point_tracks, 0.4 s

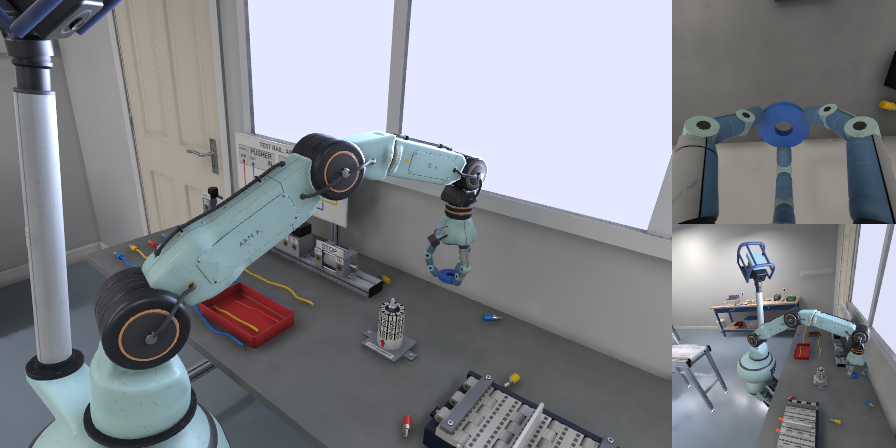R 271 116 1060, -1 92 40, -25 -39 89, 49, tips 0 -32 146, 27 16 146, -29 17 146. Base. Camera 655, 2 -92 -40
0: (455.5, 225.8, 1.012)
1: (456.6, 279.4, 1.029)
2: (442.9, 265.3, 1.090)
3: (0.000, -0.032, 0.146)
4: (0.027, 0.016, 0.146)
5: (-0.029, 0.017, 0.146)
base: (0.000, 0.000, 0.000)

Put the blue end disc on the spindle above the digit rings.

0: (421.3, 223.9, 0.939)
1: (421.1, 280.0, 0.962)
2: (411.2, 268.1, 1.010)
3: (0.000, -0.017, 0.141)
4: (0.007, 0.004, 0.138)
5: (-0.009, 0.005, 0.138)
